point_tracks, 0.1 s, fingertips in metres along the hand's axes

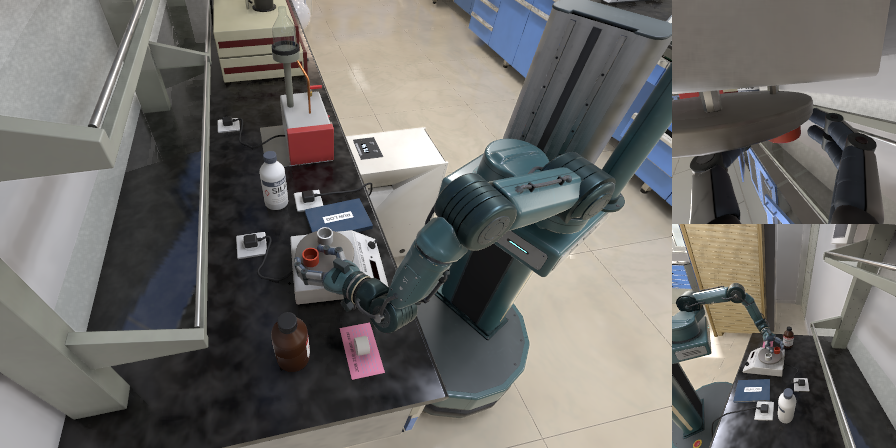R -54 71 835, -68 -36 63, -71 51 -48, 47, tips 0 -32 122, 10 29 123, -10 30 124. Camera 765, 1 -68 -73
0: (349.7, 281.8, 0.759)
1: (321.4, 247.7, 0.851)
2: (298.3, 264.8, 0.819)
3 thumb: (0.000, -0.032, 0.122)
4 index: (0.010, 0.029, 0.123)
5 middle: (-0.010, 0.030, 0.124)

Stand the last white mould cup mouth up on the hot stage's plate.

0: (351.1, 281.2, 0.752)
1: (324.0, 245.9, 0.845)
2: (297.8, 265.1, 0.809)
3 thumb: (0.000, -0.039, 0.122)
4 index: (0.010, 0.037, 0.123)
5 middle: (-0.010, 0.038, 0.123)
